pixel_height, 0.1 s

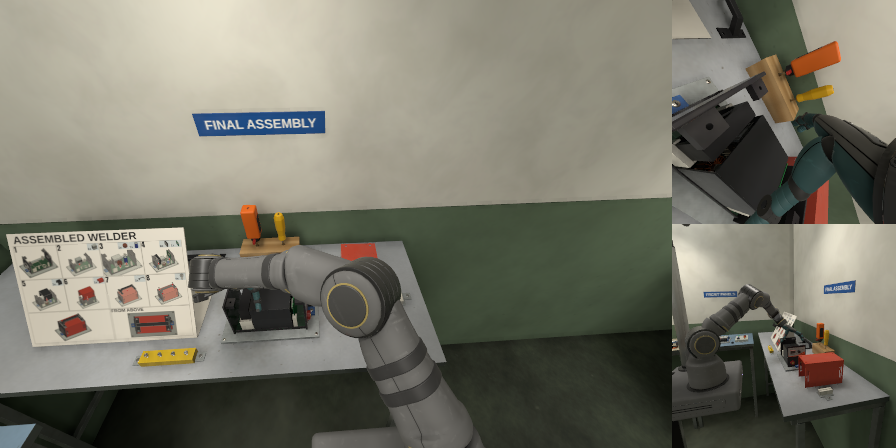R -179 583 445, 38 93 -1, 1 0 100, 81, tips 13 -29 92, 18 108 92, 4 108 93. Base. Camera 715, 0 64 77, 100 0 0

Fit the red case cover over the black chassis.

R267281152501514505500t500500500i499500500m500500500 B500500500
